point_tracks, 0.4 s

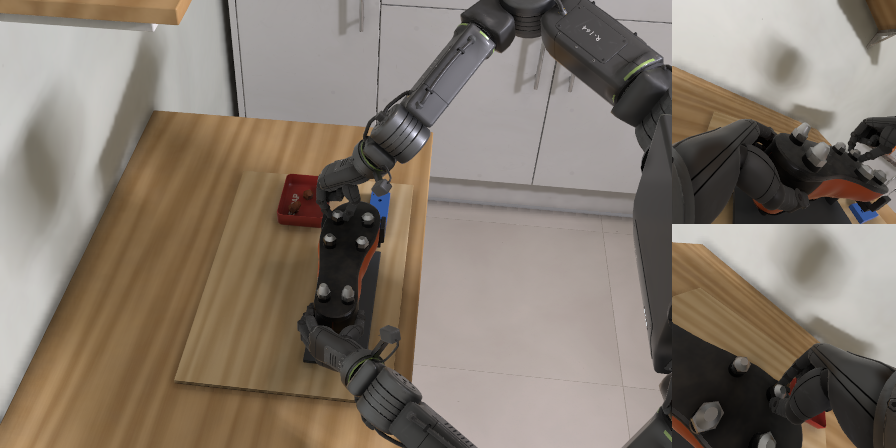R 3 -17 1438, 1 73 68, -96 -19 22, 6, tips 12 26 104, 13 52 104, 6 38 53, -8 34 48, -18 34 44. L 2 137 1335, 14 -46 88, 99 10 -11, 59, tips 13 -5 105, 17 -77 106, 3 -77 106, -10 -75 102, -23 -73 92. Base. Camera 1118, 0 -73 -68
0: (335.7, 155.8, 1.356)
1: (344.1, 214.3, 1.435)
2: (329.1, 211.4, 1.441)
3: (0.012, 0.026, 0.104)
4: (0.013, 0.052, 0.104)
5: (0.006, 0.038, 0.053)
6: (-0.008, 0.034, 0.048)
7: (-0.018, 0.034, 0.044)
10: (324.0, 359.3, 1.230)
11: (361.7, 315.2, 1.330)
12: (310.5, 309.5, 1.339)
13: (0.013, -0.005, 0.105)
14: (0.017, -0.077, 0.106)
15: (0.003, -0.077, 0.106)
16: (-0.010, -0.075, 0.102)
17: (-0.023, -0.073, 0.092)
base: (0.000, 0.000, 0.000)

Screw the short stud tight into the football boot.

0: (335.5, 155.9, 1.355)
1: (337.6, 216.9, 1.430)
2: (334.5, 209.1, 1.444)
3: (0.015, 0.042, 0.098)
4: (0.016, 0.036, 0.098)
10: (324.0, 359.0, 1.231)
11: (356.8, 314.4, 1.332)
12: (315.3, 309.8, 1.339)
13: (0.013, -0.036, 0.100)
14: (0.017, -0.063, 0.106)
15: (0.003, -0.067, 0.105)
16: (-0.011, -0.070, 0.102)
17: (-0.024, -0.074, 0.092)
